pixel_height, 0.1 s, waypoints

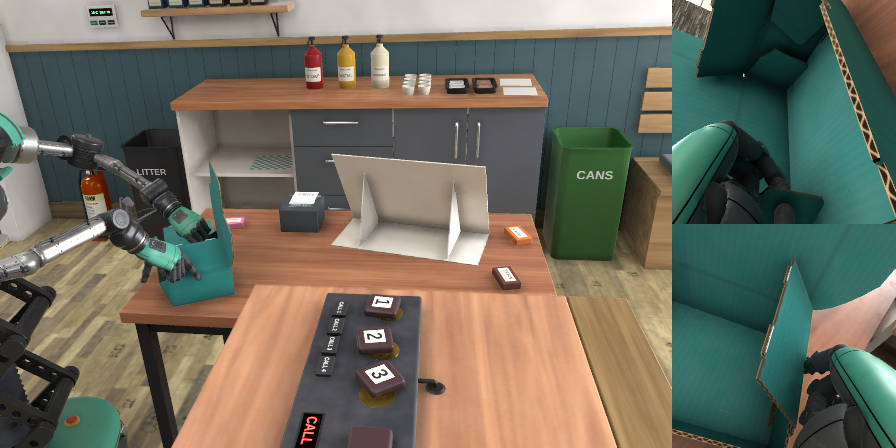R -445 738 1292, -13 96 25, 98 9 15, 77, tips 15 -12 123, 10 117 118, 6 44 75, -10 40 67, -21 39 60. L -405 782 1506, 48 87 8, -50 20 84, 0, tips 15 -34 107, 19 -50 108, 6 -46 61, -10 -43 56, -22 -42 51. Base. Camera 814, -2 43 90, 100 5 0

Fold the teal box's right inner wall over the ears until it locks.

R166283052499492508485t499500500i519473510m500500500r500500500l500500500 L203260007499503503500t504486490i505519484m500501502r500500500l501500500 B500500500
